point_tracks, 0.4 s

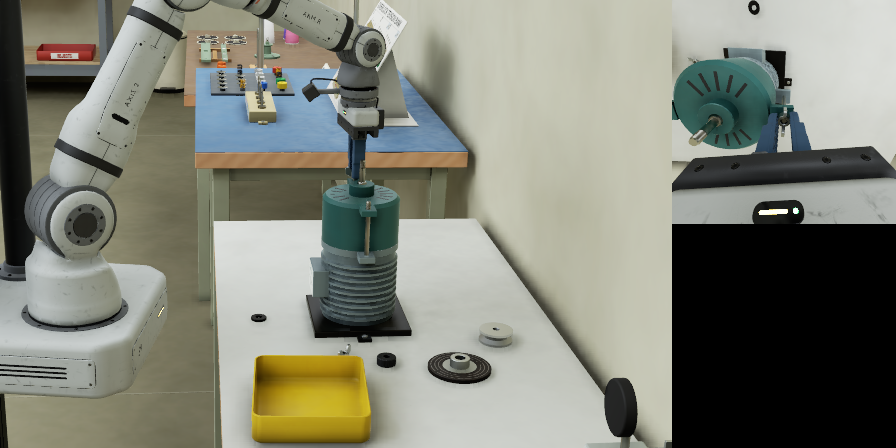R 36 -97 2018, -3 95 32, -25 -32 91, 14. Base. Camera 1531, 3 -95 -32
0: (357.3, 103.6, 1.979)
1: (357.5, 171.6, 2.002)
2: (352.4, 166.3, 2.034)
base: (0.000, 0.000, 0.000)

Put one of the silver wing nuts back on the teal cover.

0: (357.2, 104.9, 1.980)
1: (350.5, 171.6, 2.009)
2: (359.3, 168.6, 2.029)
